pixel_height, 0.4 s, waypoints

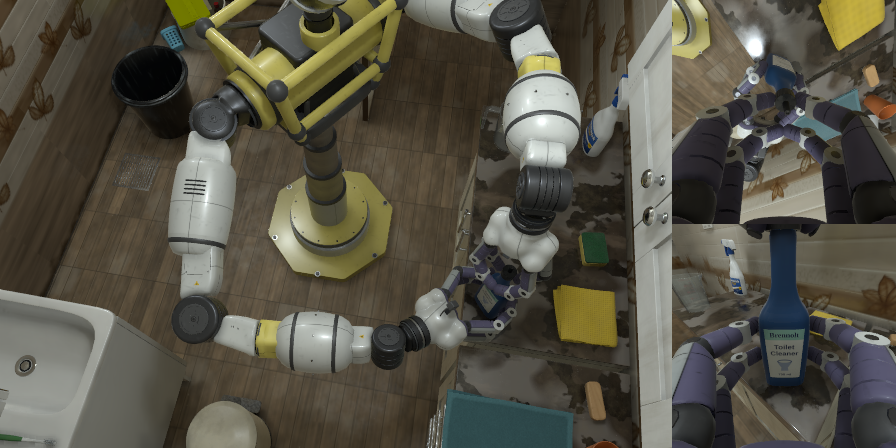R 348 1415 452, 86 21 46, 48 -1 -88, 68, tips 29 -46 234, 29 48 234, -29 51 234, -29 -49 234. L 332 1254 435, -3 98 -18, 74 -10 -66, 26, tips 30 27 236, 29 -24 233, -29 -10 229, -29 10 229. Camera 1526, -5 90 42, 100 5 0

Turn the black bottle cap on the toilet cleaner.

R493292111501500500485t500517496i500475494m500474494r500526494 L512280275496409511485t500474489i500527491m500515493r500486493
